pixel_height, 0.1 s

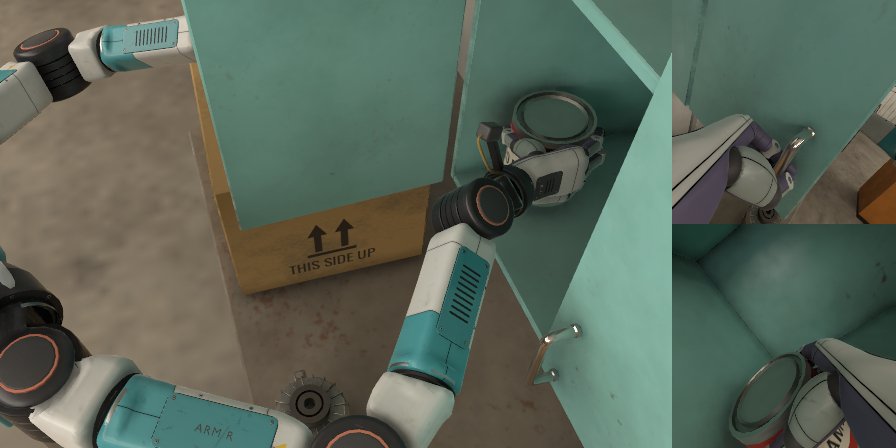R 264 669 653, 14 30 94, 99 0 -15, 93, tips 10 -9 122, 21 108 116, 3 106 123, -13 108 118, -28 100 99. L -151 706 637, -29 44 -85, -95 1 33, 0, tips 14 -44 120, 22 -50 119, 4 -48 120, -13 -53 120, -28 -50 106. Camera 1231, -3 80 60, 100 4 0

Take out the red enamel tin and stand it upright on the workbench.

R551130565500500500492t506539499i500481504m501482502r502487504 L250166525500500501500t509465477i497519490m501506496r502507497l500499500
